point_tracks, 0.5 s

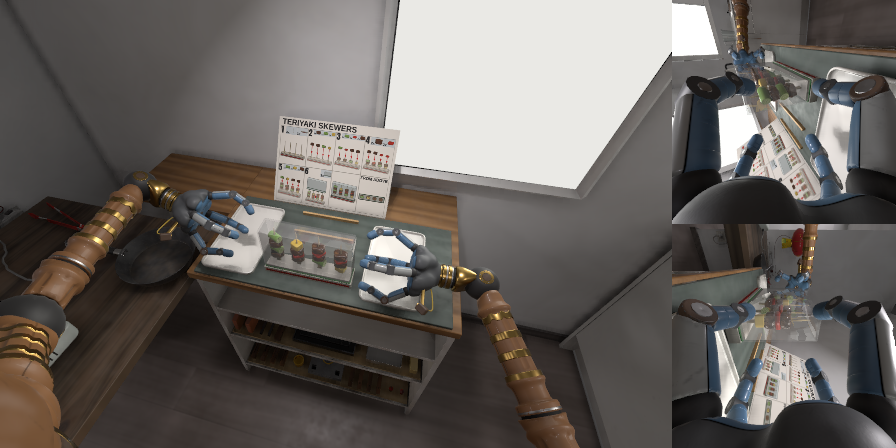R 87 99 813, -97 -18 18, 18 -98 -2, 112, tips 0 -66 179, 66 0 179, 0 66 178, -66 0 178. L -276 21 865, 89 44 12, -45 90 2, 111, tips 0 65 179, 65 1 178, 0 -65 179, -65 0 179. Base. Head 7 45. Camera 756, 0 -71 -71
0: (414.0, 269.5, 0.792)
1: (363.6, 284.7, 0.814)
2: (372.4, 235.8, 0.812)
3: (0.000, -0.066, 0.179)
4: (0.066, 0.000, 0.179)
5: (0.000, 0.066, 0.178)
6: (-0.066, 0.000, 0.178)
10: (196.7, 211.5, 0.850)
11: (226.9, 251.2, 0.867)
12: (247.2, 209.6, 0.864)
13: (0.000, 0.065, 0.179)
14: (0.065, 0.001, 0.178)
15: (0.000, -0.065, 0.179)
16: (-0.065, 0.000, 0.179)
base: (0.000, 0.000, 0.000)
head: (0.121, 0.779)

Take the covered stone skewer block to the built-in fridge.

0: (394.8, 265.7, 0.800)
1: (345.3, 281.0, 0.822)
2: (354.1, 232.3, 0.820)
3: (0.000, -0.065, 0.179)
4: (0.066, 0.000, 0.178)
10: (196.8, 211.5, 0.850)
11: (226.9, 251.2, 0.867)
12: (247.3, 209.5, 0.863)
13: (0.000, 0.066, 0.179)
14: (0.066, 0.000, 0.178)
16: (-0.066, -0.001, 0.179)
